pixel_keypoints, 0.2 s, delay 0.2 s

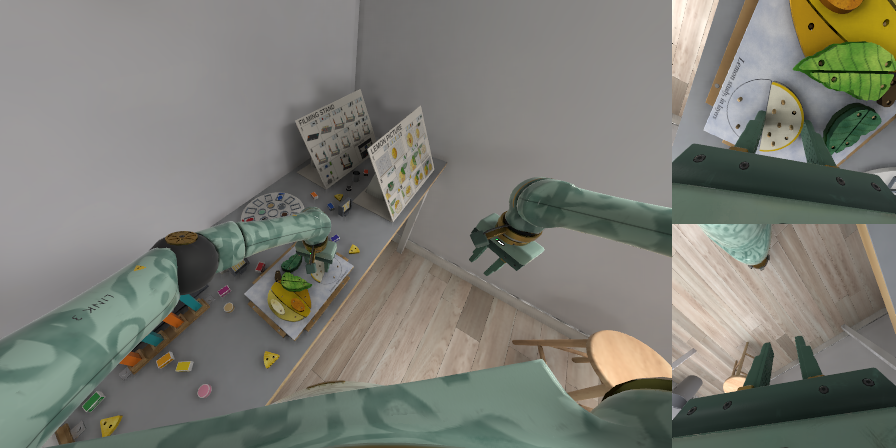R 353 96 540, 1 64 77, -49 -67 56, 32. L -58 134 721, -1 64 76, -96 -23 19, 49. Base. Head -8 50. Camera 668, 0 -64 -77

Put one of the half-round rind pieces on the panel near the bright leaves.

R673512501 L479529501469556503493567499 B500500500
